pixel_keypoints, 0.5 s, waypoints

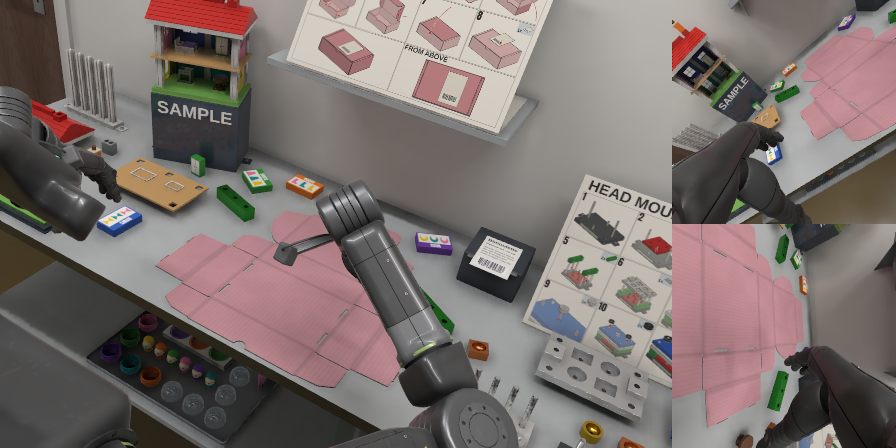R 56 97 986, 37 78 50, -20 -45 87, 96, tips 15 -12 123, 21 106 124, 4 106 125, -13 107 122, -28 104 102. L -409 -23 1024, -13 81 57, -48 45 -75, 96, tips 15 12 123, 21 -106 124, 4 -106 125, -13 -107 122, -28 -104 102. Base. Camera 793, 13 -81 -58

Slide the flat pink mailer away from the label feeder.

R522510577554617583539569563t500512501i500487501m500487500r500487500l500491505 L298396551269494565320466542t500488501i500513501m500513500r500513500l500509505 B500500500
